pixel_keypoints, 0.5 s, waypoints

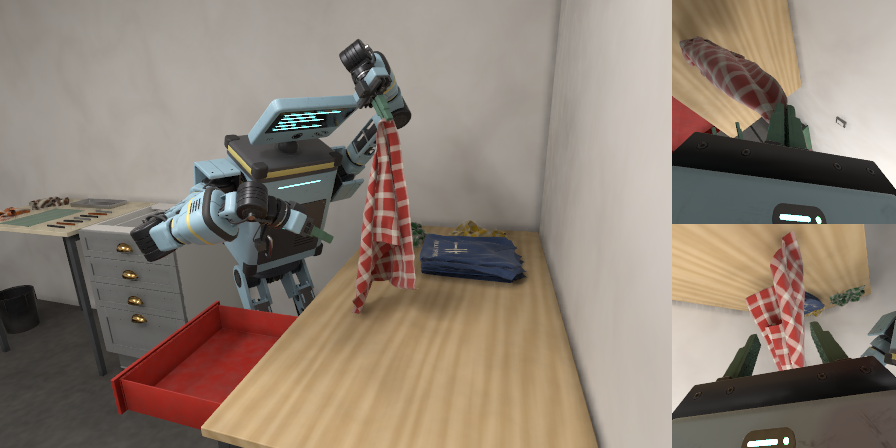R -44 28 1063, 69 37 62, -60 -18 78, 70. L 135 -284 1110, 39 88 -27, 42 -43 -80, 3. Base. Camera 1448, -5 -96 -29

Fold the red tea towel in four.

R446488500492520500472509500 L530287499551337502547342496 B500500500
